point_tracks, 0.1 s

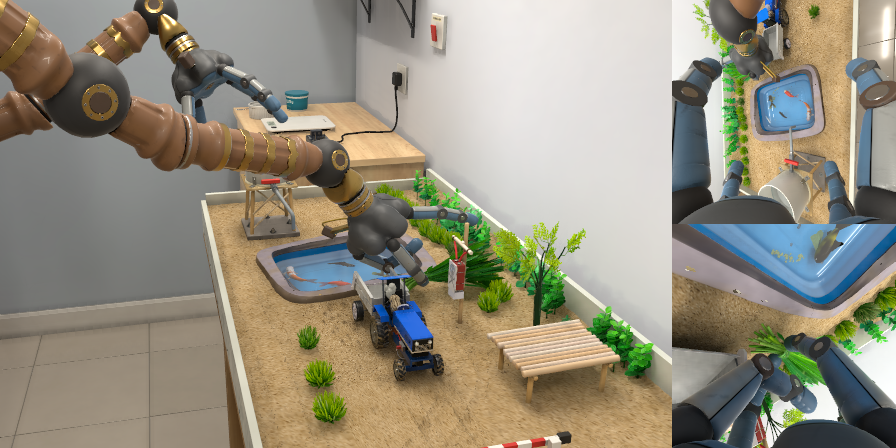R 149 92 1327, 59 69 42, 77 -64 -4, 86, tips 0 35 122, 15 -2 181, 0 140 161, -19 0 180. L -175 -170 1355, 58 81 0, -58 42 -70, 195, tips 0 110 179, 110 0 179, 0 -110 179, -110 0 179. Camera 1407, 0 -93 -36
0: (378.9, 228.1, 1.276)
1: (393.5, 290.7, 1.329)
2: (437.8, 254.2, 1.325)
3: (0.000, 0.035, 0.122)
4: (0.015, -0.002, 0.181)
5: (0.000, 0.140, 0.161)
6: (-0.019, 0.000, 0.180)
10: (205.1, 81.4, 1.355)
11: (201.7, 153.1, 1.280)
12: (278.5, 115.0, 1.430)
13: (0.000, 0.110, 0.179)
14: (0.110, 0.000, 0.179)
15: (0.000, -0.110, 0.179)
16: (-0.110, 0.000, 0.179)

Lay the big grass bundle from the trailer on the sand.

0: (378.9, 228.2, 1.276)
1: (393.4, 290.8, 1.329)
2: (437.9, 254.3, 1.325)
4: (0.020, -0.002, 0.182)
6: (-0.024, 0.000, 0.180)
10: (205.0, 81.4, 1.354)
11: (201.6, 153.2, 1.280)
12: (278.4, 115.0, 1.430)
